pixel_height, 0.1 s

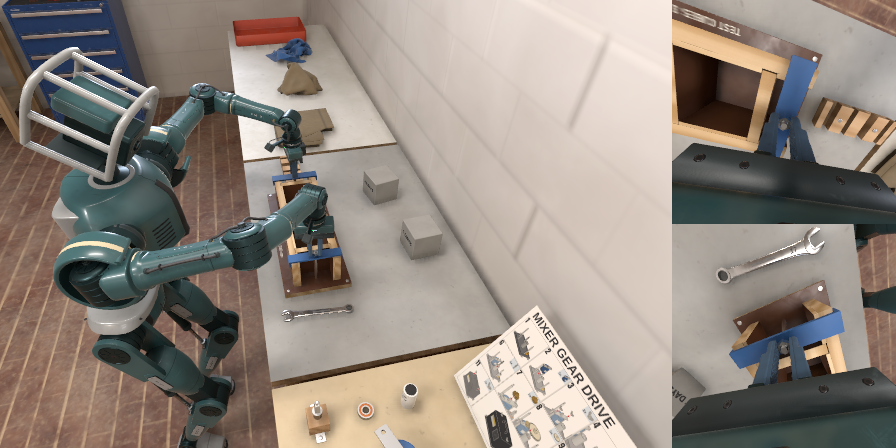R -56 925 887, 0 100 0, -100 0 -6, 16. L -147 925 1282, 0 100 1, -30 -1 95, 16. Base. Camera 1065, 0 68 74, 100 -1 0

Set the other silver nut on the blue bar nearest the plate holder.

R313251136500500500511 L293172140500500500511 B500500500
